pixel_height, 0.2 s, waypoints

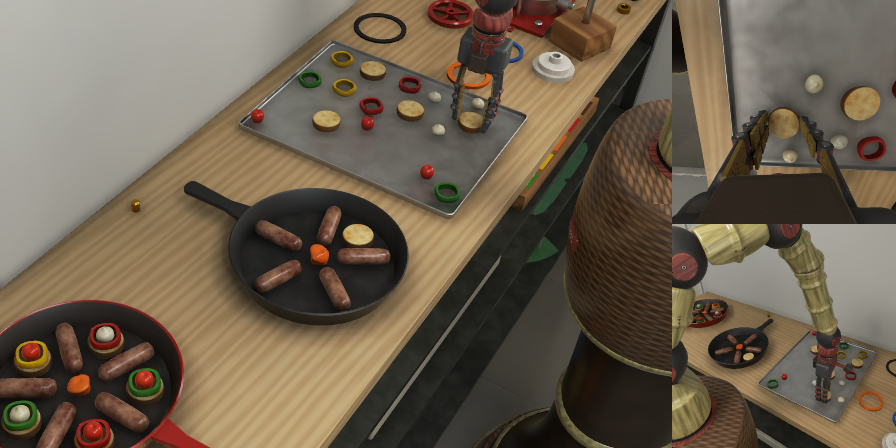R 359 1192 1609, 0 100 0, -90 1 43, 50. Base. Camera 1226, 5 68 73, 100 -7 0

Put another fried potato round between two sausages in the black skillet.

R472110041500500500497 B500500500
